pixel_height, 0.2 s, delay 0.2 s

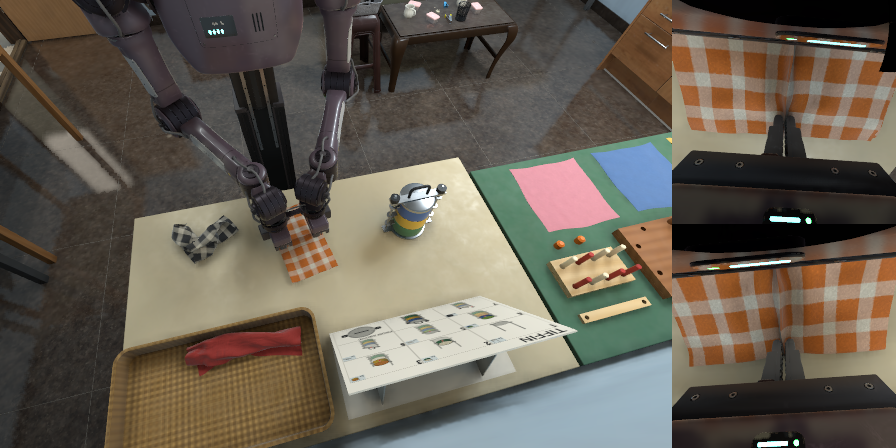R -151 830 420, 1 100 -1, 39 -1 -92, 3. L -55 829 459, 0 100 0, -39 0 92, 2. Base. Camera 844, 1 86 51, 100 -1 0

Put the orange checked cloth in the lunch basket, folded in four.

R280241024500500500497 L315229024501500500498 B500500500
